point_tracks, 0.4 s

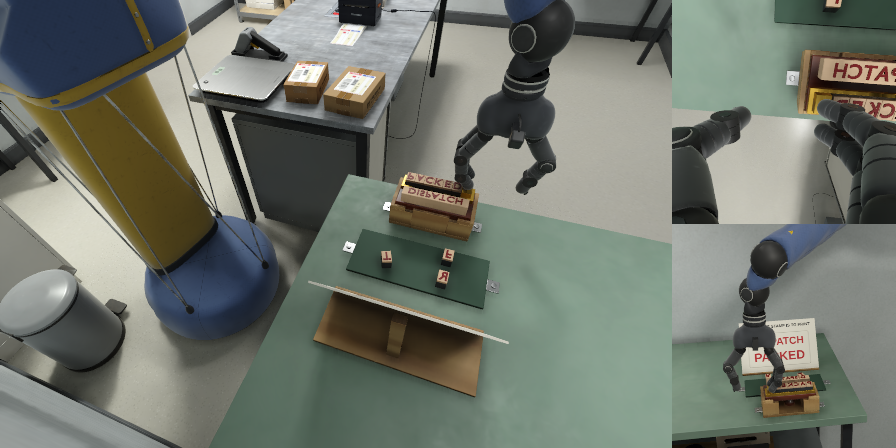R 297 -82 682, 10 66 74, -93 -20 30, 72, tips 0 -48 177, 15 46 178, -15 47 178. Base. Camera 589, -5 -64 -76
0: (511.4, 122.9, 0.593)
1: (521.6, 182.9, 0.668)
2: (468.8, 174.7, 0.696)
3: (0.000, -0.048, 0.177)
4: (0.015, 0.046, 0.178)
5: (-0.015, 0.047, 0.178)
base: (0.000, 0.000, 0.000)

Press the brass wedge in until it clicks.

0: (505.9, 113.6, 0.583)
1: (523.7, 174.2, 0.653)
2: (468.2, 169.0, 0.687)
3: (0.000, -0.048, 0.176)
4: (0.015, 0.050, 0.181)
